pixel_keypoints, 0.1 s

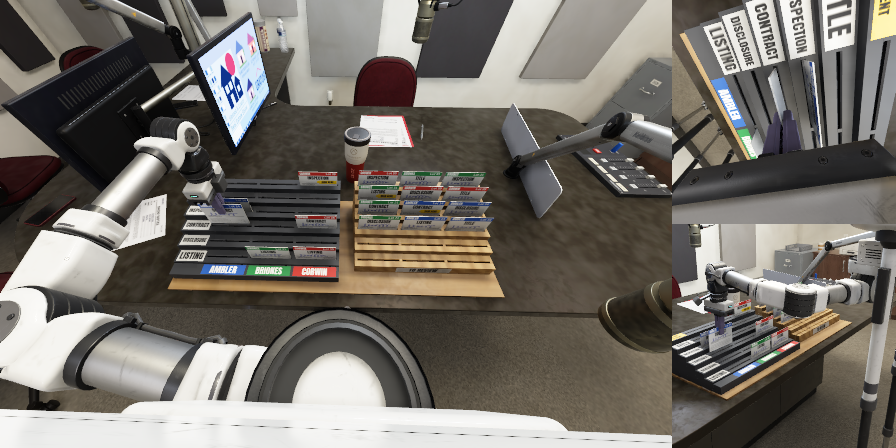R -323 -43 632, 0 61 79, 2 -79 61, 1. Base. Head 2 52. Camera 633, 0 -61 -79

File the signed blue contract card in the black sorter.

R366427506385479509387474500 B500500500
